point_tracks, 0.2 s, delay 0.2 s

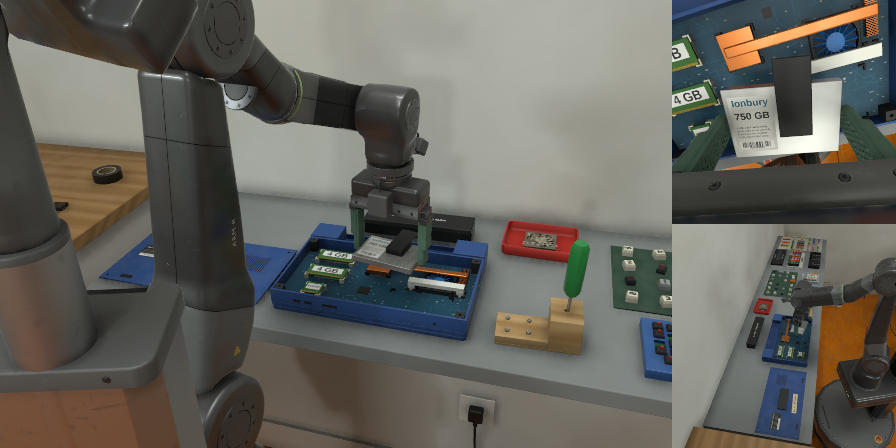R 86 39 1005, 4 88 48, 87 21 -45, 99. Base. Camera 1438, -5 -88 -47
0: (389.2, 178.3, 0.948)
1: (356.0, 239.3, 1.032)
2: (424.4, 256.1, 0.978)
base: (0.000, 0.000, 0.000)

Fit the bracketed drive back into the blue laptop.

0: (417.8, 209.4, 0.926)
1: (382.7, 273.0, 1.001)
2: (451.9, 283.8, 0.966)
